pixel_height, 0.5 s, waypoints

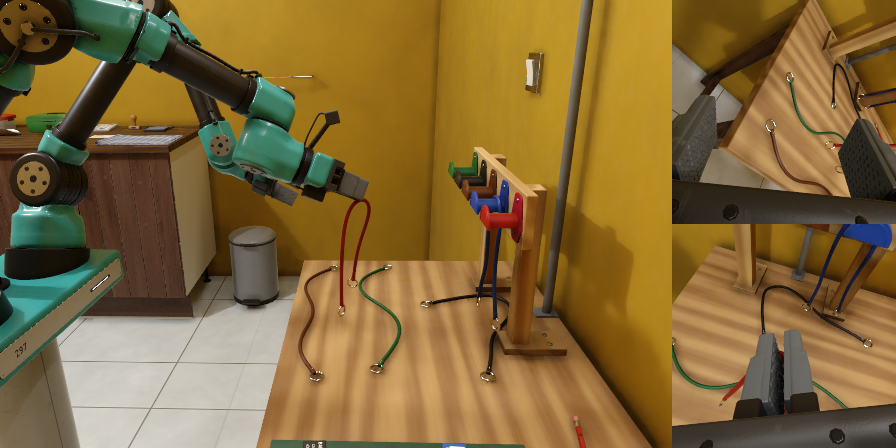R 36 252 918, 89 42 14, 28 -29 -91, 6. L -110 345 1261, 89 45 -10, 23 -63 -74, 94. Camera 514, 0 33 94, 100 1 0

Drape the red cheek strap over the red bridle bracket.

R391177294479477489495 L293189169
